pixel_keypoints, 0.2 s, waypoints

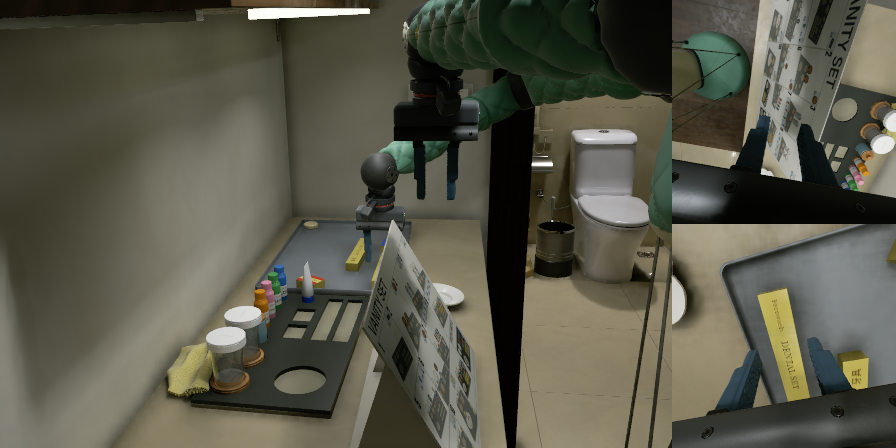R 109 78 1547, 4 95 31, -98 -2 20, 49. L 140 -47 902, 4 95 31, -98 -2 20, 30. Base. Camera 620, -4 -95 -31

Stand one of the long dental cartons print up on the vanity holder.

R543483503558555503530553503 L600319500581448499616448500 B500500500
